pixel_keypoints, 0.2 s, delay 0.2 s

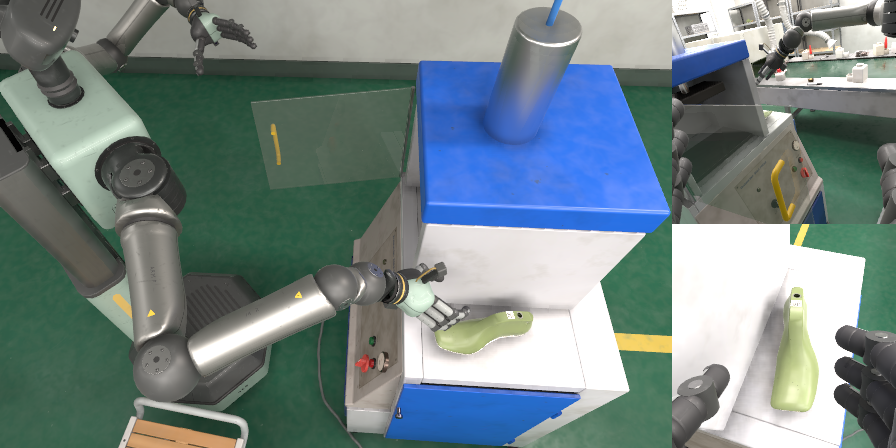R 227 150 965, 77 20 61, 26 77 -58, 73, tips 0 -48 145, 23 43 147, 0 43 147, -23 43 147. L -283 -431 1185, 51 75 -43, -83 55 -3, 126, tips 0 76 145, 23 -74 147, 0 -74 147, -23 -74 147. Camera 1971, -2 -56 -83

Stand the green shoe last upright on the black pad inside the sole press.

R590619553621601539638653543t500502499i500501500m500501500r500501500 L370205500364268500412221500
